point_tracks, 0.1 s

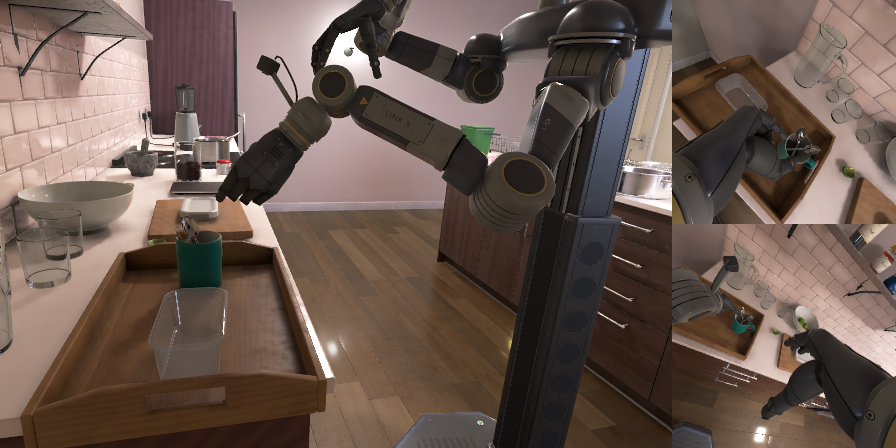R 23 -302 849, -5 96 29, -99 -2 -12, 96, tips 15 -12 123, 21 106 124, 4 106 125, -13 107 122, -28 104 102. L -178 -59 722, -62 43 65, 35 -60 72, 16, tips 15 -25 124, 15 -69 126, 7 -42 72, -10 -40 64, -22 -39 57. Camera 361, 5 -96 -28
0: (350.5, 2.7, 0.815)
1: (375.7, 71.6, 0.856)
2: (317.5, 68.2, 0.842)
3: (0.015, -0.012, 0.123)
4: (0.021, 0.106, 0.124)
5: (0.004, 0.106, 0.125)
6: (-0.013, 0.107, 0.122)
7: (-0.028, 0.104, 0.102)
10: (265.7, 149.1, 0.644)
11: (234.1, 182.1, 0.735)
12: (222.8, 193.6, 0.709)
13: (0.015, -0.025, 0.124)
14: (0.015, -0.069, 0.126)
15: (0.007, -0.042, 0.072)
16: (-0.010, -0.040, 0.064)
17: (-0.022, -0.039, 0.057)

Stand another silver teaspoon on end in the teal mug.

0: (350.6, 2.7, 0.815)
1: (375.7, 71.6, 0.856)
2: (317.4, 68.0, 0.842)
10: (281.2, 138.5, 0.636)
11: (247.9, 173.1, 0.728)
12: (236.8, 184.5, 0.702)
15: (0.007, -0.042, 0.073)
16: (-0.010, -0.040, 0.065)
17: (-0.022, -0.040, 0.058)
